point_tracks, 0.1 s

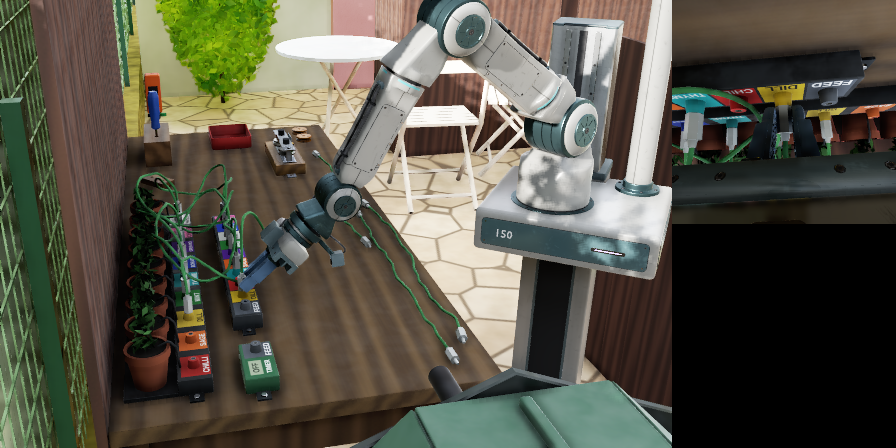R -160 102 1395, -73 67 11, 22 38 -90, 15. Base. Camera 699, 0 -92 -39
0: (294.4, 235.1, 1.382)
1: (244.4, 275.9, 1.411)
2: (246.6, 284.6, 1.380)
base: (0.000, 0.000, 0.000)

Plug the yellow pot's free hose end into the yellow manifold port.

0: (294.5, 235.2, 1.382)
1: (243.9, 274.3, 1.417)
2: (247.1, 286.5, 1.374)
